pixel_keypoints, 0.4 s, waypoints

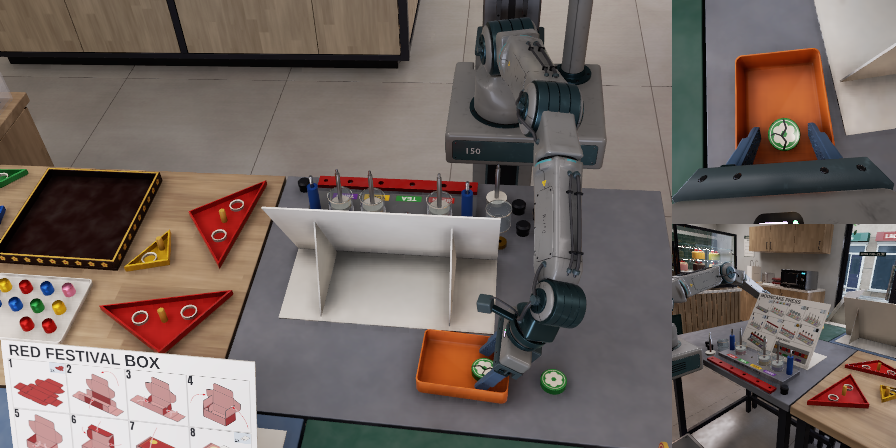R 267 256 1400, -38 58 72, 24 -69 68, 67. Base. Camera 1202, -10 -71 -69

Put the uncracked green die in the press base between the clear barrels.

R689638479655725476653664478 B500500500
